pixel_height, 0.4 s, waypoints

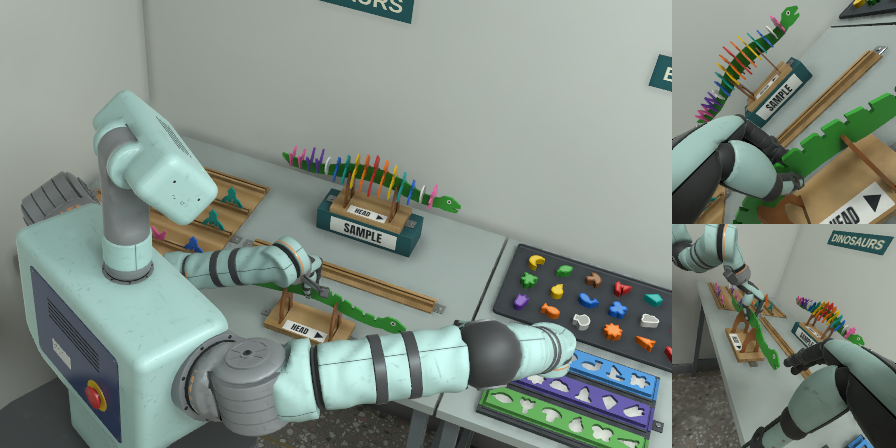R 292 1182 1042, -45 89 2, -29 -17 94, 81, tips 13 -10 103, 18 89 104, 3 90 105. L 37 1255 1268, 5 100 7, -33 9 -94, 2, tips 13 -31 105, 18 -45 106, 4 -46 106. Base. Camera 1354, 5 65 76, 100 -7 0

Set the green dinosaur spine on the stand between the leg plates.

R454358172t500500500i500500500 L309290098500500500511t500507500i500492500m500493500 B500500500
